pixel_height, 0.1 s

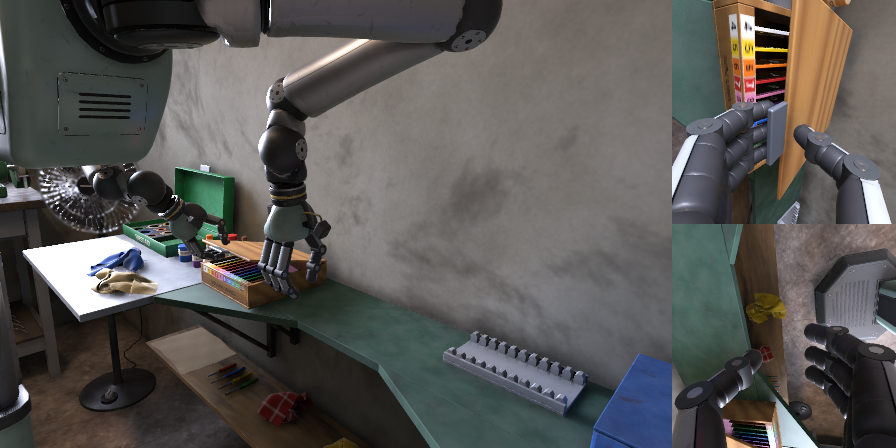R -60 280 714, 10 99 10, -70 14 -70, 39, tips 0 -30 145, 23 27 147, 0 27 147, -23 27 146. L -287 319 1037, 52 70 49, 50 -71 49, 18, tips 0 18 145, 23 -18 147, 0 -18 146, -23 -18 147. Base. Camera 454, 1 24 97, 100 -2 0

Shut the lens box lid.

R298279174500500500499t500500500i500501500m500500500r500500500 L218247131501500499499t500500500i500500500m500500500r500501500 B500500500
